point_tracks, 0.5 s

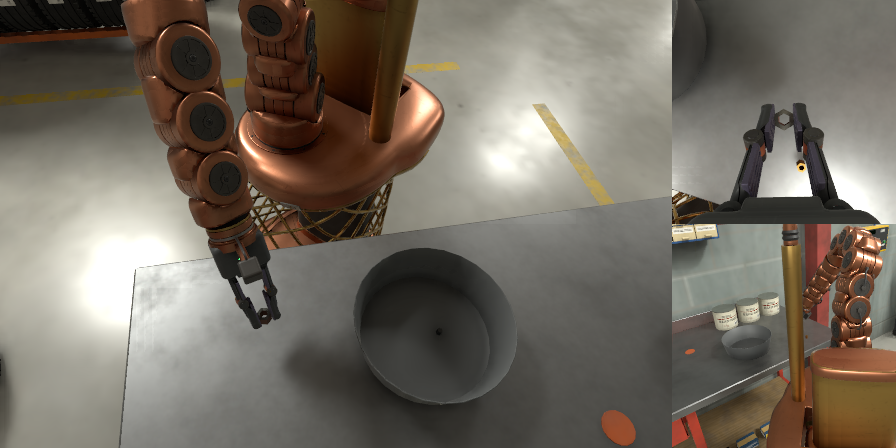R -110 133 645, 24 88 41, -88 38 -30, 19. Camera 687, 4 -57 -82
0: (235.8, 242.9, 0.595)
1: (273.8, 305.7, 0.650)
2: (250.2, 316.9, 0.639)

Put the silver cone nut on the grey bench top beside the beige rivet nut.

0: (184.9, 236.8, 0.637)
1: (214.3, 302.3, 0.686)
2: (191.4, 307.2, 0.680)
